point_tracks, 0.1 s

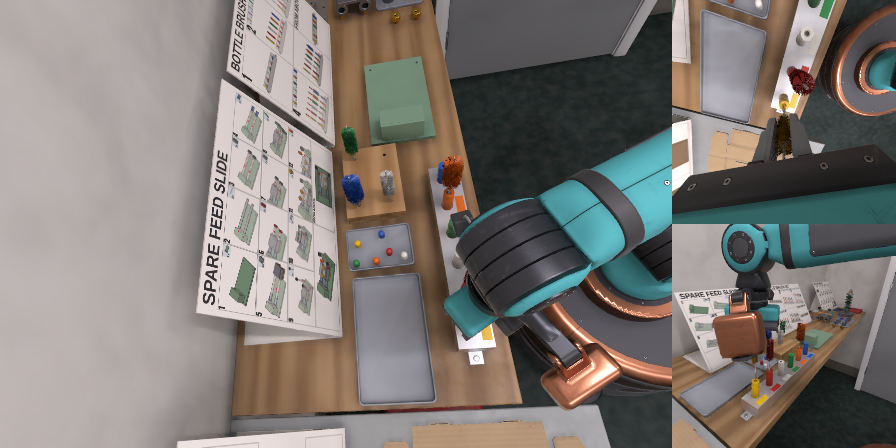R 203 123 541, 19 42 89, 83 -55 8, 17. Camera 731, -18 -43 -89
0: (495.8, 288.3, 0.434)
1: (469.7, 319.0, 0.539)
2: (490.8, 304.0, 0.542)

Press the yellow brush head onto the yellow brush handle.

0: (495.2, 290.2, 0.440)
1: (474.3, 316.9, 0.546)
2: (485.7, 308.8, 0.547)
